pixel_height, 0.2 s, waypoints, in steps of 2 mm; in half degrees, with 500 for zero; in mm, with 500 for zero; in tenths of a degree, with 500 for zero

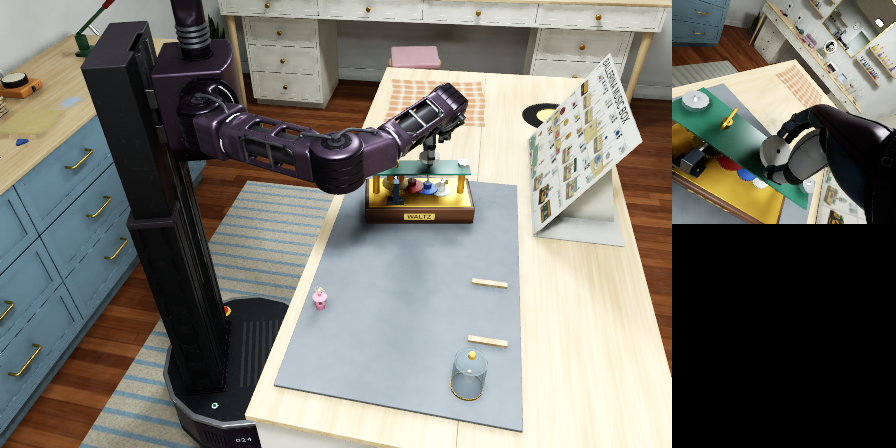R 181 662 1036, -1 100 3, 7 -2 100, 40, tips 13 11 104, 20 64 105, 5 64 105, -9 36 47, -18 35 42. Base. Camera 1704, -3 64 77, 100 5 0

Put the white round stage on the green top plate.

R429154518500501500486t501512499i500494499m500495499r501499500l500500500 B500500500
